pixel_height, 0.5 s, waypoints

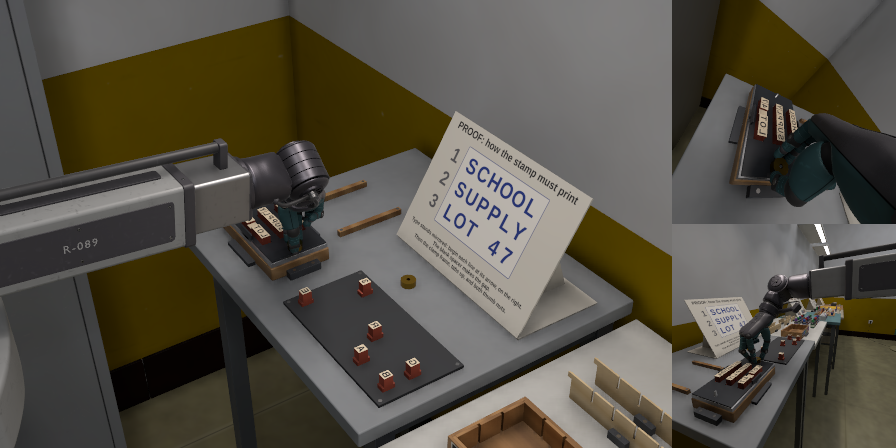R -105 910 1297, -1 100 0, -9 0 100, 17, tips 15 31 121, 24 62 123, 6 64 122, -8 29 72, -17 30 62. Base. Camera 963, -2 56 83, 100 4 0

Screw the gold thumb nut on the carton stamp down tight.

R293239052499625499485t503514495i498493498m500494497r500499494l501500496 B500500500
